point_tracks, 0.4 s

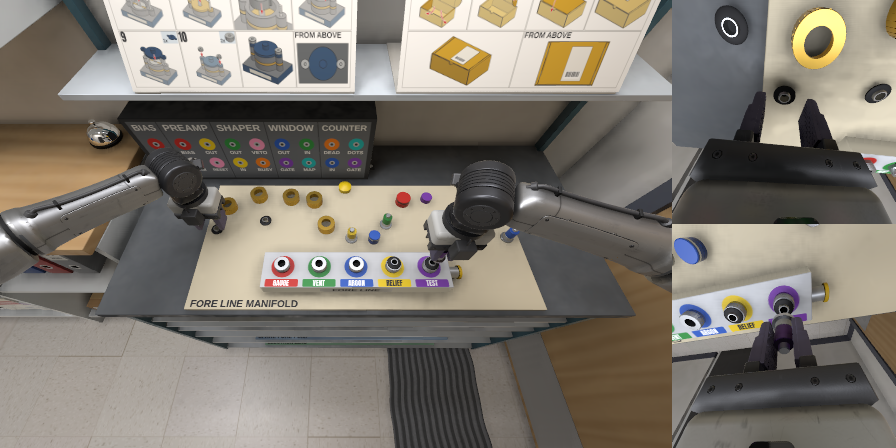R 209 51 520, 0 52 85, 100 0 0, 21. L -305 -7 648, 0 52 85, 100 0 0, 43. Base. Head 0 59. Camera 604, 0 -52 -85
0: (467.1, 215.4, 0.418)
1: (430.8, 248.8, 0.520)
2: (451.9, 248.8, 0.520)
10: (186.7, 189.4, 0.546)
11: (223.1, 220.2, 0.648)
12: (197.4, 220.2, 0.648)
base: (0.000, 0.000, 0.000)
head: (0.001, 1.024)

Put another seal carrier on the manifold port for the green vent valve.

0: (465.0, 218.3, 0.424)
1: (434.9, 250.6, 0.527)
2: (444.9, 250.6, 0.527)
10: (189.5, 192.5, 0.554)
11: (225.0, 222.4, 0.657)
12: (199.6, 222.4, 0.657)
head: (0.000, 1.024)
